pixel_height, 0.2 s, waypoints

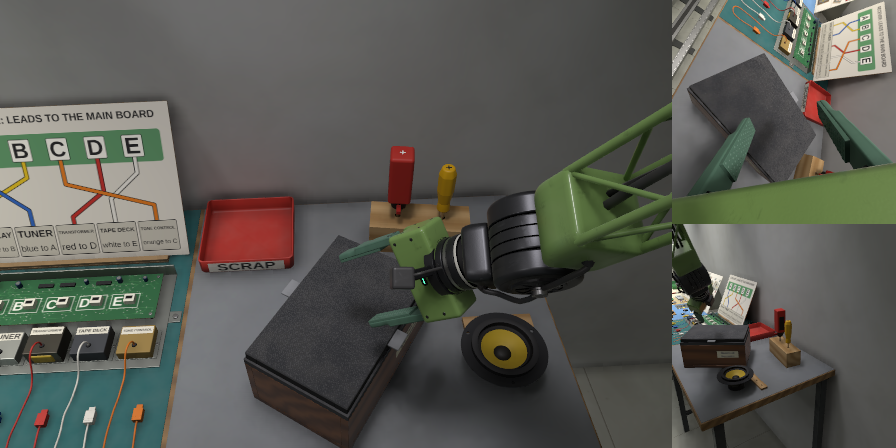R 24 592 448, -70 66 28, -40 -68 61, 84. Base. Camera 840, -2 72 69, 100 2 0

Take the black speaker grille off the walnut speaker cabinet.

R350284239517481484495 B500500500
